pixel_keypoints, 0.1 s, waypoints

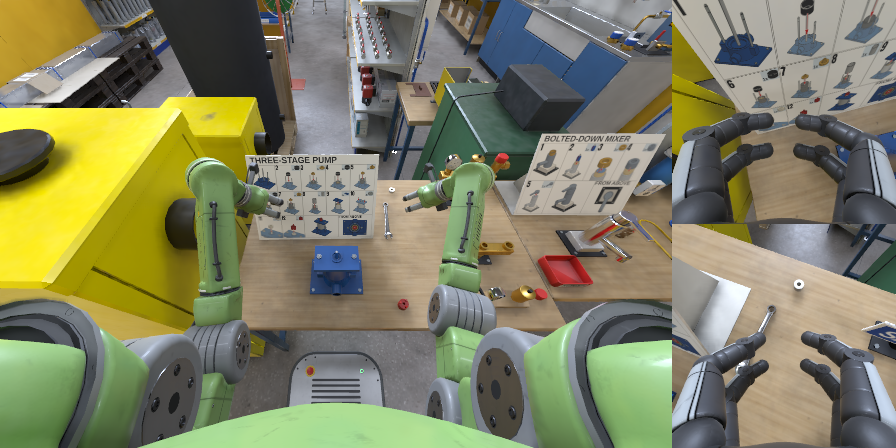R 271 -78 774, -20 10 97, 92 -33 23, 38, tips 19 -27 146, 18 27 146, -18 27 147, -18 -27 147. L -209 -49 678, 12 13 98, 97 22 -14, 21, tips 18 18 130, 18 -18 131, -18 -19 131, -18 18 131. Base. Head 0 55. Camera 715, 0 -57 -82

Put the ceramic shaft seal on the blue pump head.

R583435597560447591577443581t500500500i500500500m500500499r500500499 L411459499438476498424471500t500500501i500500500m500500500r500500500 B500500500 E499499
